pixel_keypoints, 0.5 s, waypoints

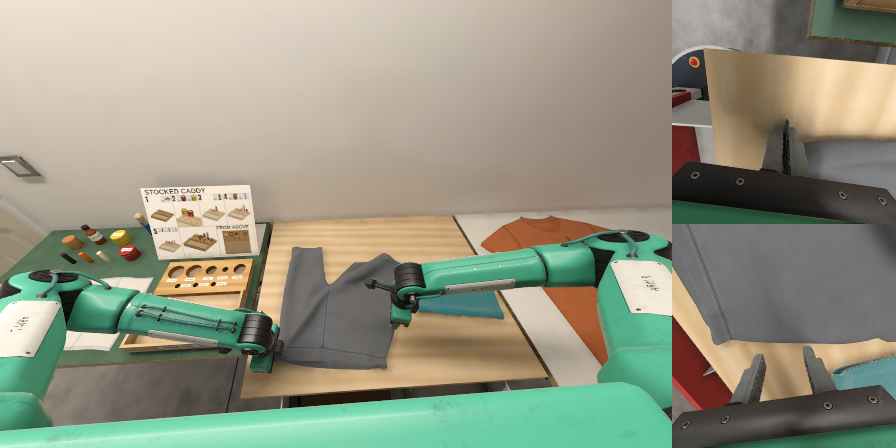R 178 283 684, 1 70 71, 20 -70 69, 45. L -189 400 675, 1 70 72, 4 -72 69, 4. Base. Camera 939, 0 -70 -71

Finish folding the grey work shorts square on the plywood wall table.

R555678420550717427547679433 L427678500438691496436700505 B500500500
